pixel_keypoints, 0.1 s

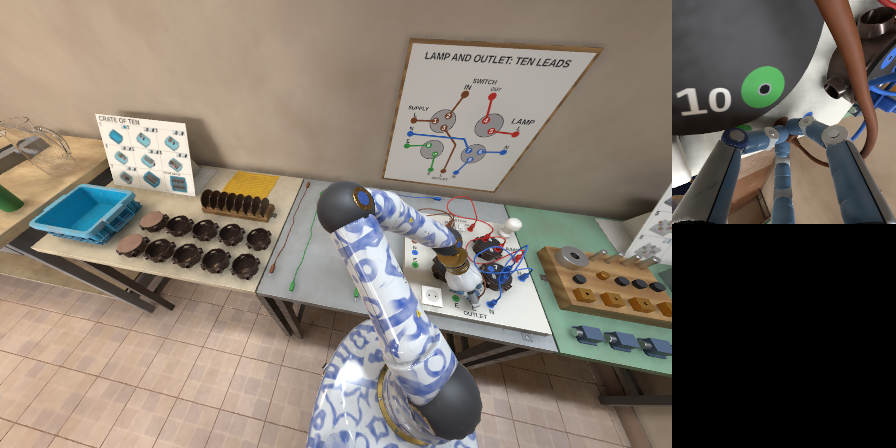R 412 223 675, 54 71 44, 71 -10 -70, 2, tips 0 -3 141, 12 4 145, -11 4 145. Base. Head 12 52. Camera 716, 0 -62 -78

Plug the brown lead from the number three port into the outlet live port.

R623574508628609516642611499t500513491i471486478m529486477 B500500500
